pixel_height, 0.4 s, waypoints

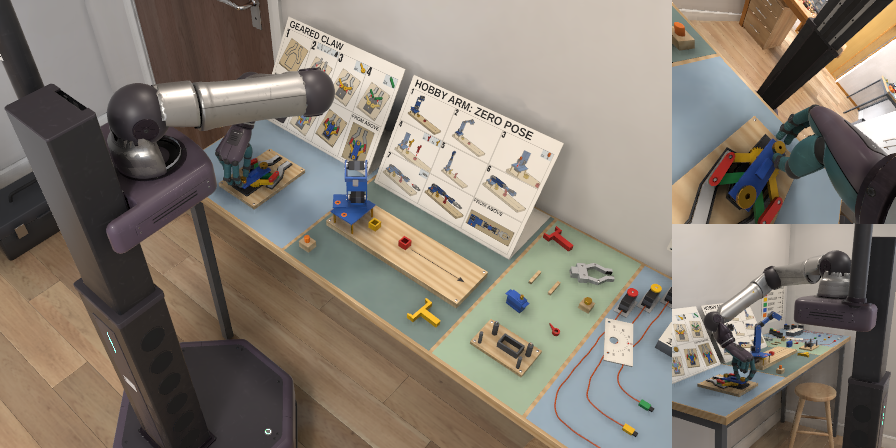R -281 1196 1341, 0 100 0, -47 0 -88, 21, tips 15 29 124, 23 65 125, 5 65 125, -10 43 56, -22 42 51. Base. Camera 1248, -2 72 70, 100 3 0

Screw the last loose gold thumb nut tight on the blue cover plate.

R241175060500494500504t501496500i500500500m500500500r500499500l500500500 B500500500
